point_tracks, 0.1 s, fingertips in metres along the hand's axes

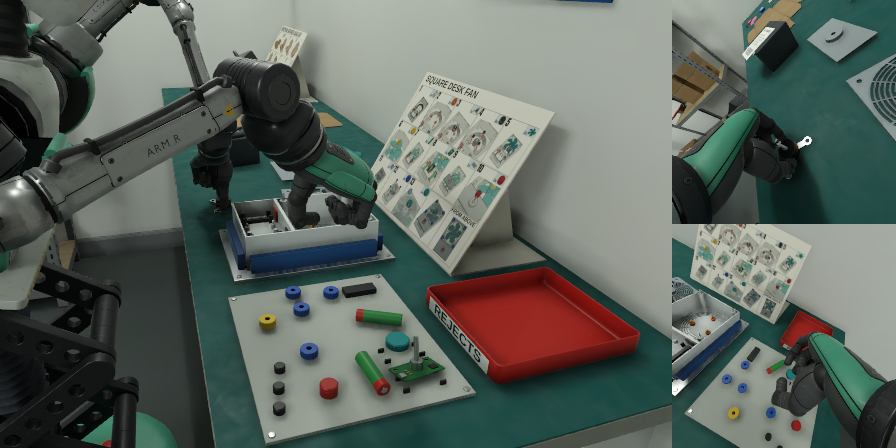R -10 1 640, -15 75 64, 91 -15 38, 11, tips 17 29 106, 18 65 107, 7 43 74, -10 40 66, -22 39 60. L -243 -52 1115, -1 91 42, 35 40 -85, 15, tips 15 -26 124, 15 -68 125, 7 -43 71, -10 -40 63, -21 -39 56. Base. Camera 433, 2 -91 -42
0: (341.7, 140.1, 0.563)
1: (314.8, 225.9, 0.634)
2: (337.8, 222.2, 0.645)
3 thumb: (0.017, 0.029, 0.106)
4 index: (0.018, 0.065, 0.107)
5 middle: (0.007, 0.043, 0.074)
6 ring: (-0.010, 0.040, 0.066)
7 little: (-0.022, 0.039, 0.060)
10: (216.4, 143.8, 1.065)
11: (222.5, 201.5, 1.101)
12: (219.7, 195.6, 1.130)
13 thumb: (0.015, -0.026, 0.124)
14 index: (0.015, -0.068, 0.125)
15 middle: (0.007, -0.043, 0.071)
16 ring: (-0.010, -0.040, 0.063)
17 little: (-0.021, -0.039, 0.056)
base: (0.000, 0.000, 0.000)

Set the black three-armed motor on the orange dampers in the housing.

0: (341.7, 140.0, 0.563)
1: (314.9, 225.8, 0.634)
2: (337.6, 222.1, 0.645)
3 thumb: (0.017, 0.028, 0.106)
4 index: (0.018, 0.064, 0.107)
7 little: (-0.022, 0.039, 0.059)
10: (215.9, 137.9, 1.059)
11: (221.5, 194.8, 1.101)
12: (219.9, 191.4, 1.118)
13 thumb: (0.016, -0.031, 0.123)
14 index: (0.016, -0.062, 0.124)
15 middle: (0.007, -0.043, 0.069)
16 ring: (-0.010, -0.040, 0.061)
17 little: (-0.021, -0.039, 0.054)
